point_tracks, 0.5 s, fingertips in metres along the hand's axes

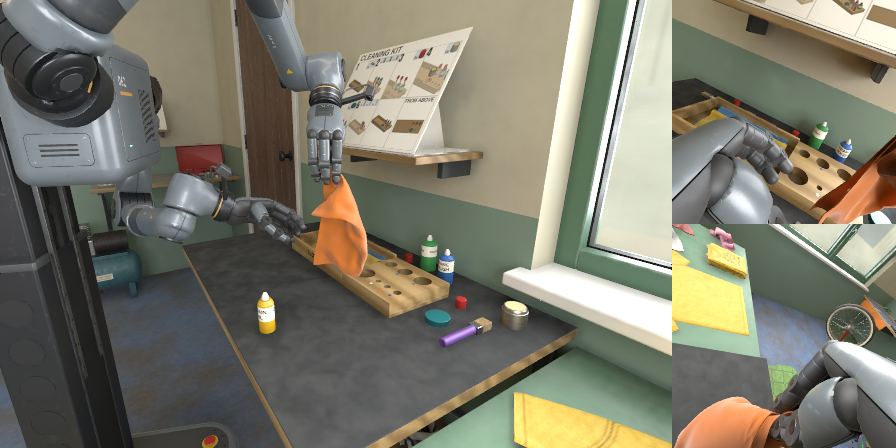R -6 -92 686, 1 96 29, -7 29 -96, 0, tips 15 40 124, 24 51 125, 6 50 126, -13 48 121. L -96 18 777, 78 61 -9, -32 28 -91, 49, tips 17 -14 124, 26 -79 125, 6 -80 124, -16 -80 121. Camera 417, -1 -96 -29
0: (330.7, 108.4, 0.652)
1: (332.0, 173.7, 0.696)
2: (331.2, 175.3, 0.677)
3 thumb: (0.015, 0.040, 0.124)
4 index: (0.024, 0.051, 0.125)
5 middle: (0.006, 0.050, 0.126)
6 ring: (-0.013, 0.048, 0.121)
10: (247.9, 197.5, 0.787)
11: (283.1, 236.2, 0.745)
12: (297.0, 226.7, 0.808)
13 thumb: (0.017, -0.014, 0.124)
14 index: (0.026, -0.079, 0.125)
15 middle: (0.006, -0.080, 0.124)
16 ring: (-0.016, -0.080, 0.121)

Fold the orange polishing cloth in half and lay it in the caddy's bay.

0: (331.2, 108.7, 0.652)
1: (332.4, 173.9, 0.696)
2: (331.5, 175.6, 0.677)
3 thumb: (0.023, 0.081, 0.100)
4 index: (0.022, 0.025, 0.111)
5 middle: (0.006, 0.035, 0.117)
6 ring: (-0.012, 0.048, 0.121)
10: (263.2, 203.9, 0.787)
11: (300.5, 242.3, 0.747)
12: (312.3, 232.0, 0.811)
13 thumb: (0.017, -0.013, 0.124)
14 index: (0.026, -0.080, 0.125)
16 ring: (-0.015, -0.080, 0.121)
